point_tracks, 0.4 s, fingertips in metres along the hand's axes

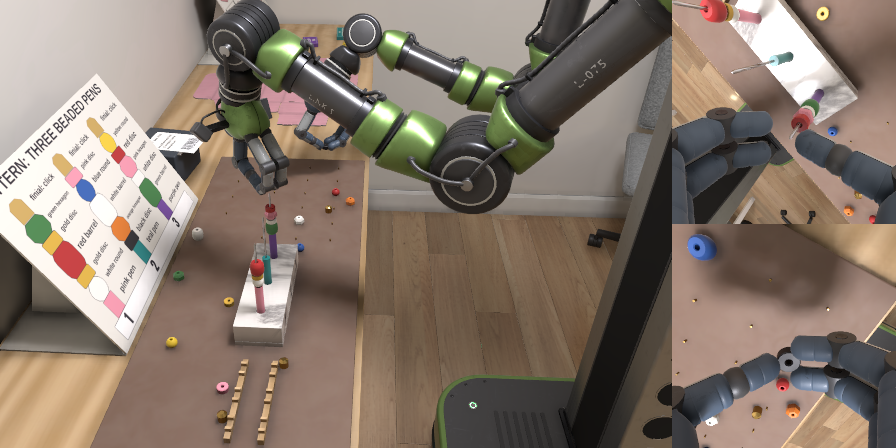R -24 -154 1257, -6 84 55, 89 -21 41, 6, tips 0 -11 129, 12 13 130, -12 11 130. L -107 -49 928, 23 93 30, -55 -12 82, 15, tips 0 16 129, 12 -16 130, -12 -16 130. Base. Camera 666, 0 -82 -57
0: (326.1, 91.8, 1.191)
1: (317.5, 148.7, 1.251)
2: (329.0, 146.7, 1.262)
3 thumb: (0.000, -0.011, 0.129)
4 index: (0.012, 0.013, 0.130)
5 middle: (-0.012, 0.011, 0.130)
10: (241.9, 112.5, 0.893)
11: (258.7, 189.4, 0.943)
12: (269.2, 191.2, 0.914)
13 thumb: (0.000, 0.016, 0.129)
14 index: (0.012, -0.016, 0.130)
15 middle: (-0.012, -0.016, 0.130)
base: (0.000, 0.000, 0.000)

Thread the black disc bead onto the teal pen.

0: (304.4, 81.8, 1.053)
1: (299.6, 146.5, 1.115)
2: (310.7, 143.4, 1.126)
3 thumb: (0.000, -0.010, 0.128)
5 middle: (-0.012, 0.010, 0.130)
10: (196.9, 153.4, 0.799)
11: (215.4, 233.0, 0.860)
12: (227.7, 239.0, 0.830)
13 thumb: (0.000, 0.018, 0.129)
14 index: (0.012, -0.017, 0.130)
15 middle: (-0.012, -0.017, 0.130)
